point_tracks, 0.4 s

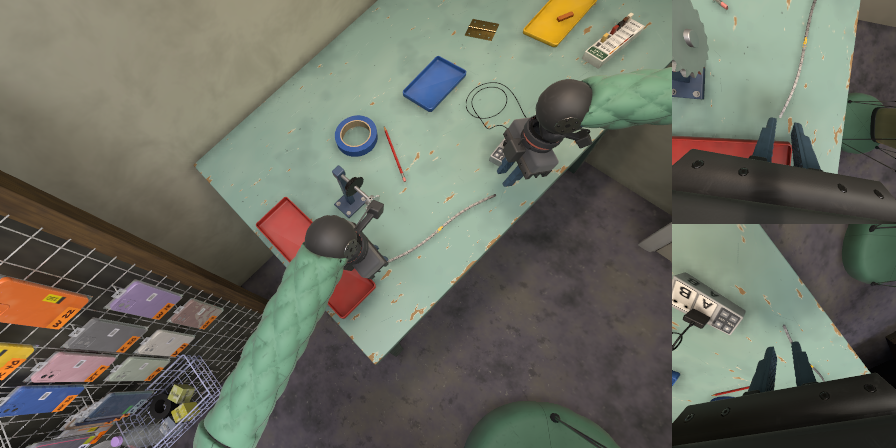R 367 -105 853, -9 44 89, 22 88 -41, 22. L 89 66 848, 47 18 87, 56 70 -45, 22. Camera 905, -21 -35 -91
0: (535.7, 139.1, 0.746)
1: (501.7, 166.1, 0.861)
2: (509.5, 182.5, 0.844)
10: (352.4, 246.8, 0.744)
11: (382.5, 261.2, 0.838)
12: (370.6, 246.8, 0.857)

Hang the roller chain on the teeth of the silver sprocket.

0: (524.2, 152.5, 0.784)
1: (490.8, 178.4, 0.897)
2: (500.4, 193.7, 0.880)
10: (360.2, 247.4, 0.784)
11: (388.4, 263.3, 0.876)
12: (380.7, 246.9, 0.893)
